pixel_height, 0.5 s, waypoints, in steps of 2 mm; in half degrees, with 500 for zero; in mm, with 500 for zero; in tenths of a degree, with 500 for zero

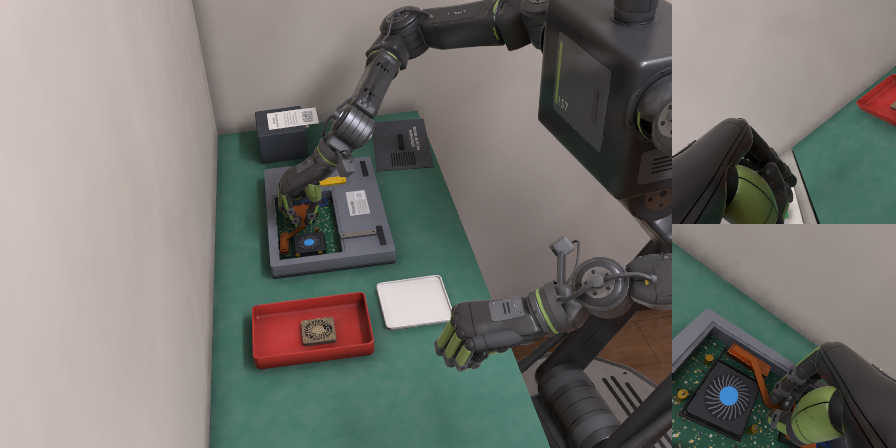R -143 932 1276, -6 100 -1, -100 -6 -4, 3, tips 15 35 125, 23 53 126, 6 53 125, -10 43 56, -22 42 51. L 94 792 744, -42 91 2, 91 42 -2, 0, tips 22 -44 81, 17 -48 125, 6 -44 74, -10 -40 66, -22 -39 60. Base. Camera 1769, -5 60 80, 100 8 0

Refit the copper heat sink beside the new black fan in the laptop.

R301220417496493500497t502518494i498489496m499492496r500500500l501499501 L453360488t500499500i500500500m500500500r500500500l500500500 B500500500
